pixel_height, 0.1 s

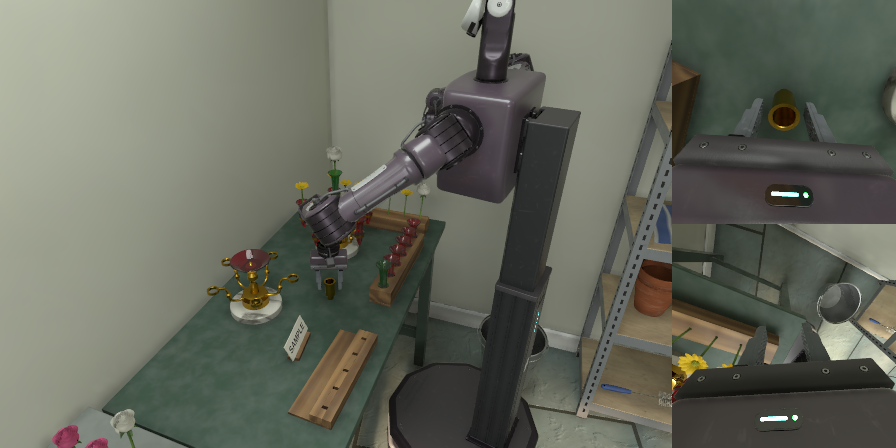R 348 793 1732, 0 100 0, 100 0 8, 44. L -44 933 1210, 0 100 -1, -100 0 0, 53. Base. Camera 984, -1 51 86, 100 3 0

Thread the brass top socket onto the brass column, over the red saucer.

R430171191 L329288035501500500500 B500500500
